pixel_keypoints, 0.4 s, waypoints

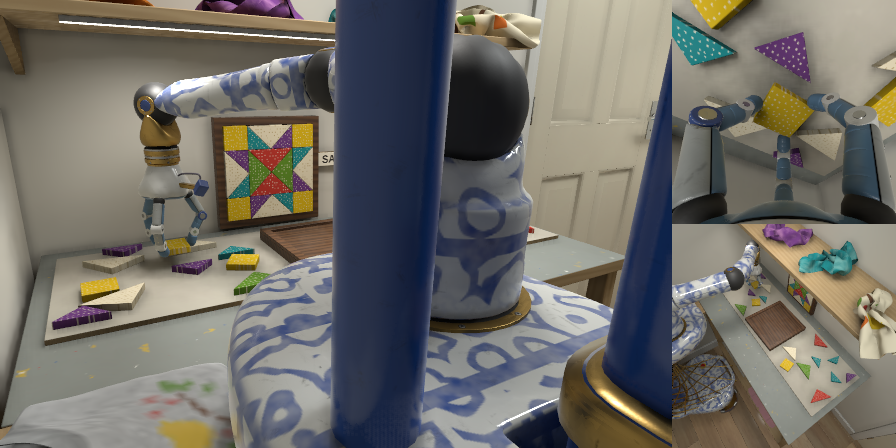R -312 34 856, -1 95 30, -85 15 -50, 59, tips 0 -36 147, 33 19 147, -33 19 147. Base. Camera 339, 2 -96 -29

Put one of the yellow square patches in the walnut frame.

R407407587424490577396496590t500504499i494497499m506497499
